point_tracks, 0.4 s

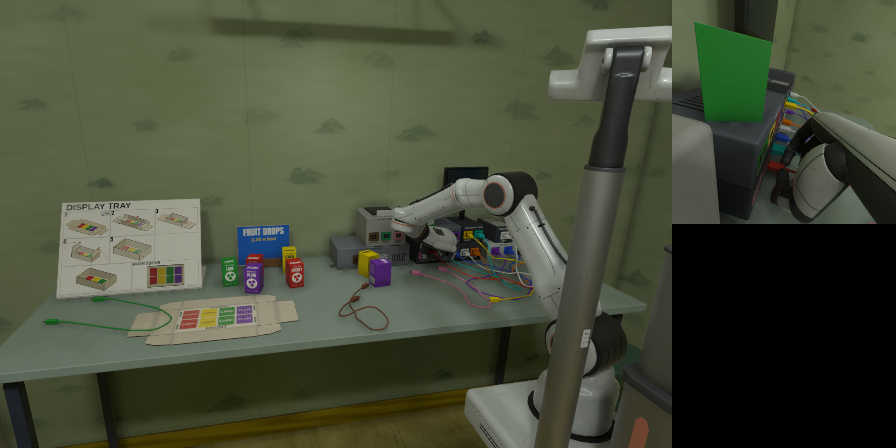R 383 132 1533, 11 73 67, 98 -21 6, 0, tips 25 51 154, 26 78 157, 10 64 88, -15 61 79, -31 60 72. Base. Camera 1391, 1 -96 -27
0: (438.8, 235.4, 1.452)
1: (434.5, 258.7, 1.532)
2: (439.6, 257.6, 1.533)
3: (0.025, 0.051, 0.154)
4: (0.026, 0.078, 0.157)
5: (0.010, 0.064, 0.088)
6: (-0.015, 0.061, 0.079)
7: (-0.031, 0.060, 0.072)
base: (0.000, 0.000, 0.000)

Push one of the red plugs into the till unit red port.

0: (437.1, 234.4, 1.460)
1: (433.1, 257.6, 1.540)
2: (438.2, 256.5, 1.541)
3: (0.030, 0.076, 0.141)
4: (0.031, 0.054, 0.141)
7: (-0.031, 0.060, 0.071)
